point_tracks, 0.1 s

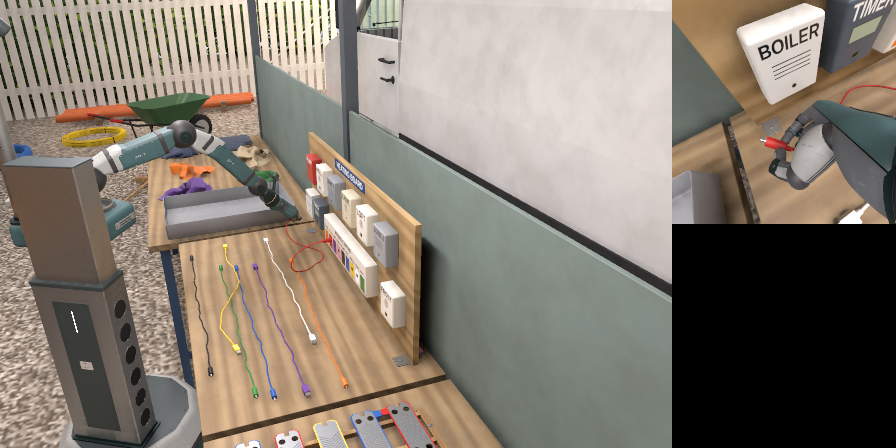R -184 -30 2290, 8 35 93, 82 50 -26, 3, tips 18 33 107, 18 57 108, 7 44 63. Base. Camera 964, -4 -91 -40
0: (286.3, 205.1, 2.178)
1: (288.9, 214.5, 2.293)
2: (293.3, 217.3, 2.287)
3: (0.018, 0.033, 0.107)
4: (0.018, 0.057, 0.108)
5: (0.007, 0.044, 0.063)
base: (0.000, 0.000, 0.000)

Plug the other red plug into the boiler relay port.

0: (286.8, 206.6, 2.160)
1: (291.1, 215.0, 2.276)
2: (294.5, 218.0, 2.269)
3: (0.018, 0.037, 0.104)
4: (0.019, 0.052, 0.105)
5: (0.007, 0.045, 0.063)
